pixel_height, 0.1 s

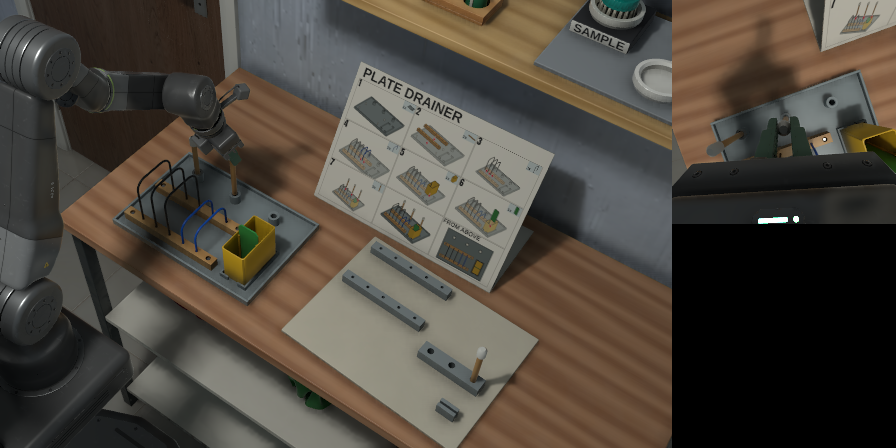R -165 1280 1235, 26 94 23, 65 0 -76, 15. Base. Camera 1429, 3 77 64, 100 -4 0

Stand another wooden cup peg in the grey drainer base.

R231157143500500500485 B500500500
